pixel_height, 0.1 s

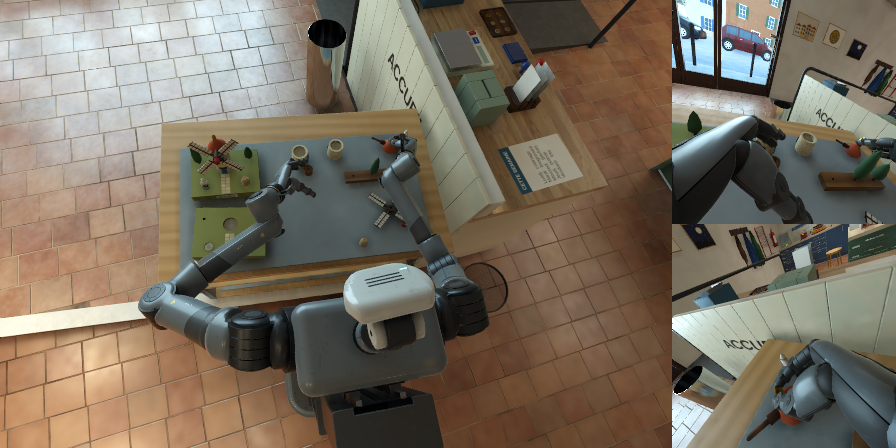R 322 1106 750, -46 58 67, 88 24 40, 0, tips 17 36 124, 24 58 125, 6 45 63, -14 43 56. L 6 1043 545, 75 62 23, 30 -1 -95, 96, tips 17 13 122, 29 -106 123, 6 -107 125, -18 -107 121. Base. Camera 1184, 9 93 35, 100 -10 0

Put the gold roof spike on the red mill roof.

R393139075500500500500t503510497i499489496m500500500r500500500 L306177140500500500500t500500500m500500500r500500500 B500500500
